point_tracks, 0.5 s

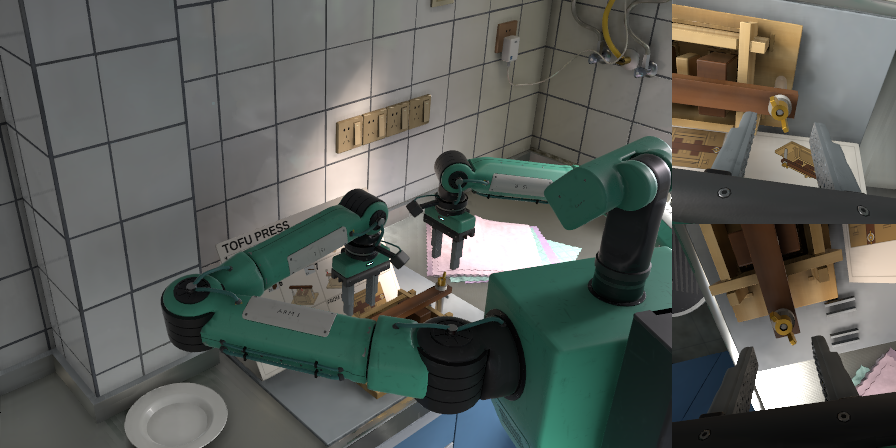R 240 74 1608, -1 87 49, -59 -40 70, 47. L 47 159 1460, -2 87 49, -78 29 -55, 46. Base. Camera 1048, 1 -87 -49
0: (449.2, 208.5, 1.549)
1: (455.3, 263.5, 1.584)
2: (434.1, 250.2, 1.632)
10: (360.7, 251.4, 1.401)
11: (345.6, 308.7, 1.442)
12: (371.1, 297.0, 1.478)
base: (0.000, 0.000, 0.000)

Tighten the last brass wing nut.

0: (477.1, 186.7, 1.585)
1: (485.1, 242.5, 1.614)
2: (458.6, 227.3, 1.673)
10: (362.6, 256.6, 1.329)
11: (343.3, 318.5, 1.365)
12: (376.7, 302.8, 1.410)
